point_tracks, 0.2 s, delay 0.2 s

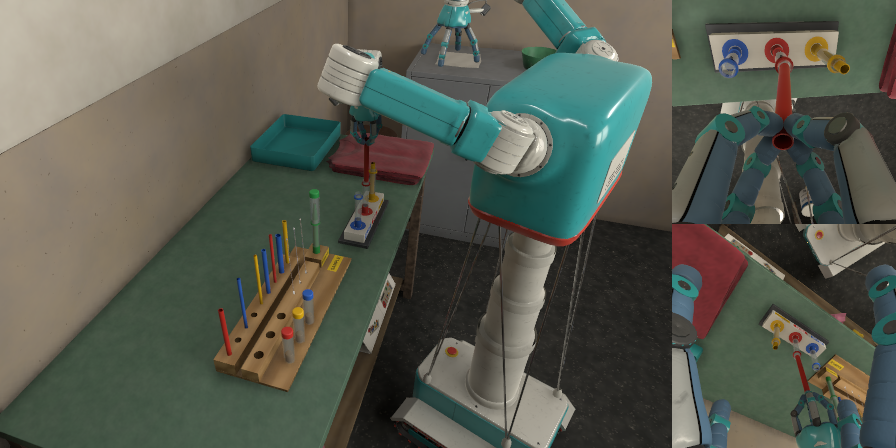R 305 -455 1342, 1 81 59, -47 53 -71, 126, tips 0 -73 123, 72 0 123, 0 72 123, -72 0 123. L 82 -228 1351, 5 73 68, -44 -60 67, 7, tips 0 10 122, 10 0 122, 0 -11 123, -10 0 122. Base. Camera 903, -1 -81 -59
0: (454.8, 5.5, 1.271)
1: (457.0, 45.6, 1.394)
2: (440.1, 61.3, 1.290)
3: (0.000, -0.073, 0.123)
4: (0.072, 0.000, 0.123)
5: (0.000, 0.072, 0.123)
6: (-0.072, 0.000, 0.123)
10: (365.1, 98.4, 1.269)
11: (363.2, 135.9, 1.360)
12: (368.0, 140.8, 1.342)
13: (0.000, 0.010, 0.122)
14: (0.010, 0.000, 0.122)
15: (0.000, -0.011, 0.123)
16: (-0.010, 0.000, 0.122)
base: (0.000, 0.000, 0.000)

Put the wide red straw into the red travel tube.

10: (366.2, 95.2, 1.289)
11: (364.4, 135.2, 1.371)
12: (367.9, 138.3, 1.356)
13: (-0.001, -0.009, 0.109)
14: (-0.017, 0.000, 0.101)
15: (-0.002, 0.019, 0.100)
16: (0.018, 0.000, 0.100)
